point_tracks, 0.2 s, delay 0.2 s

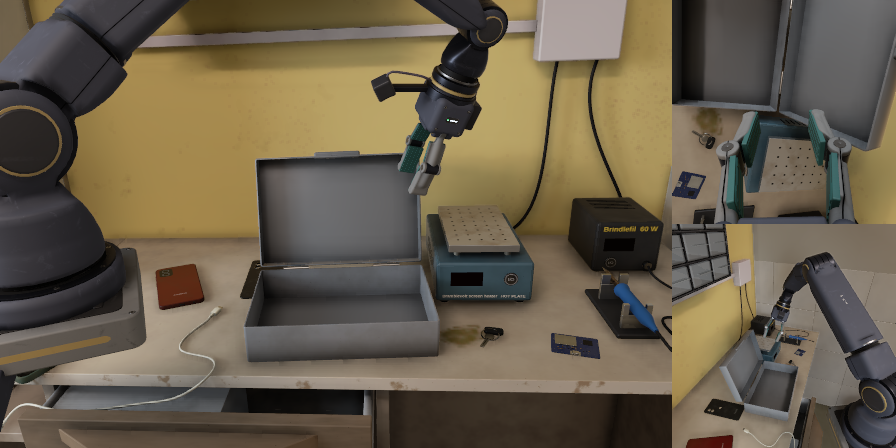R 114 -73 811, -28 77 58, -18 -63 75, 46. Camera 451, -4 -93 -36
0: (445.4, 99.7, 0.742)
1: (419.7, 186.5, 0.786)
2: (406.8, 160.8, 0.836)

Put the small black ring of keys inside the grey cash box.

0: (481.3, 144.6, 0.729)
1: (470.8, 236.0, 0.759)
2: (448.6, 212.8, 0.814)
